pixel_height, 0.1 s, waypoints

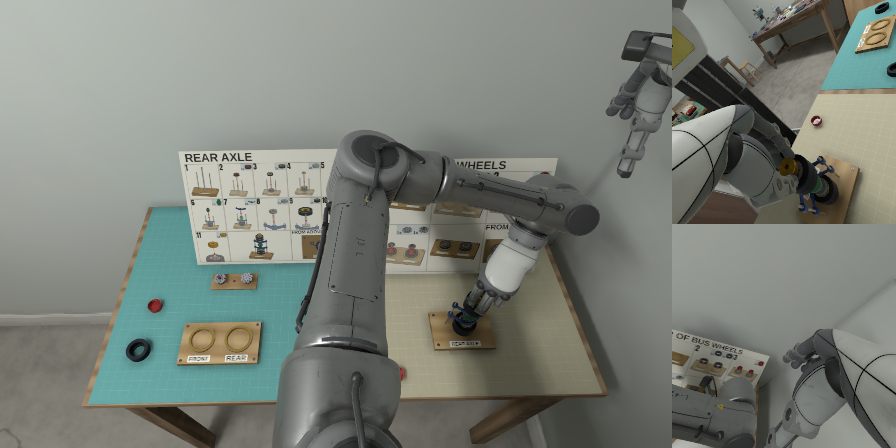R 372 355 410, 0 100 0, 40 0 92, 104, tips 9 -10 133, 25 112 135, 7 113 135, -11 113 131. L 288 734 368, 1 100 -1, 58 0 82, 18, tips 16 -34 133, 26 -69 135, 7 -68 135, -11 -47 60. Base. Camera 908, -1 80 60, 100 1 0

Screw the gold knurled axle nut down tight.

R620134554500500500500 L482295175502526502485t500492498i499505499m500505498r500500500 B500500499
